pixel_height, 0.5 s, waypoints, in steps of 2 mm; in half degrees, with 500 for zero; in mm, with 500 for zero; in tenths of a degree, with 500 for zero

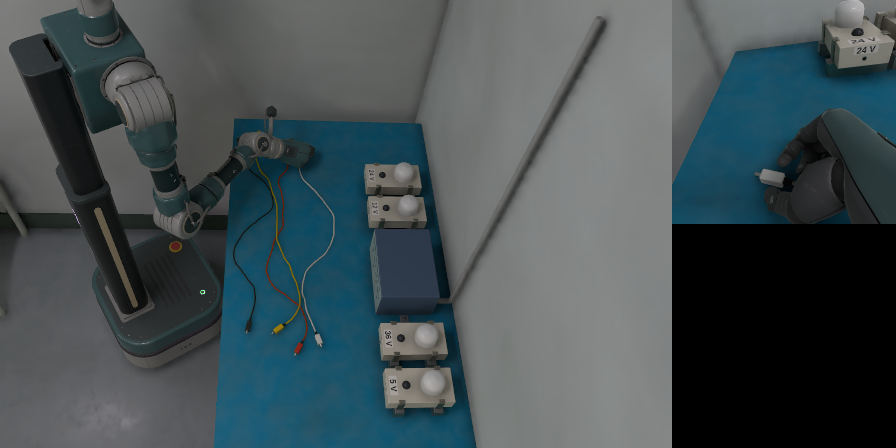R 26 1456 1277, 18 73 66, 96 -1 -26, 13, tips 15 27 124, 15 66 126, 6 44 75, -10 40 67, -22 39 60. Base. Camera 2224, 7 82 56, 100 -9 0

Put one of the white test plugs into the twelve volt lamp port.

R303149381t500500500i500500500m500500500r500500500l500500500
